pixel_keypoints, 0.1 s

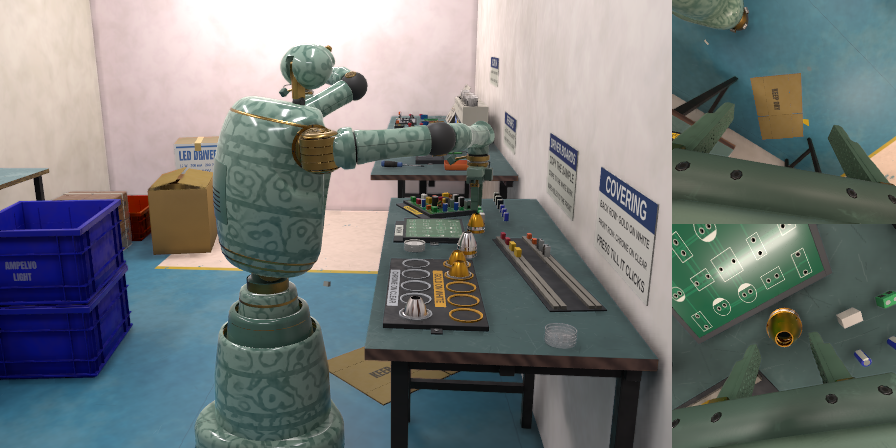R 431 -61 2022, 2 97 25, 36 -24 90, 57. L -116 -362 2462, 2 97 26, -33 -24 91, 110. Base. Camera 564, -2 -97 -26

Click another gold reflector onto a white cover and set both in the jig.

R640416501636478501640470501 L467306500 B500500500
